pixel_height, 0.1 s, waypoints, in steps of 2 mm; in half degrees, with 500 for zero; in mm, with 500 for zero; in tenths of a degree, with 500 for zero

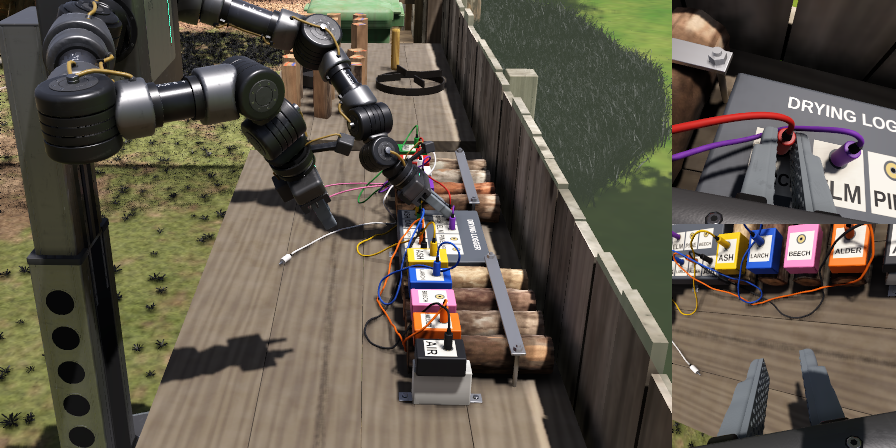R -19 555 1251, 35 85 40, 30 30 -90, 27. L 254 773 1763, 76 65 -2, -3 0 -100, 13. Base. Camera 1701, 0 42 91, 100 0 0

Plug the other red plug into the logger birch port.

R327214573500501500500 L445213459501501504487 B500500500
